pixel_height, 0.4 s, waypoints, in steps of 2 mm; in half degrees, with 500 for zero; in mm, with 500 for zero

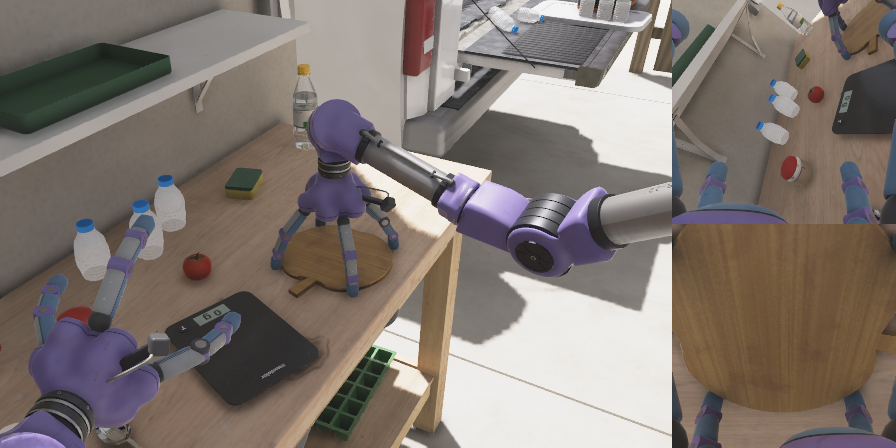R -9 716 1021, 0 100 0, -96 0 -27, 195, tips 0 -119 173, 118 0 174, 0 116 175, -117 0 175. L -241 499 607, 14 7 99, 98 15 -15, 195, tips 0 110 179, 110 0 179, 0 -110 179, -110 0 179. Camera 1608, -1 54 84, 100 1 0

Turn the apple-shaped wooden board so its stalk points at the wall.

R334253445500506500500t500509503i484500506m500487505r514500505 L142304554
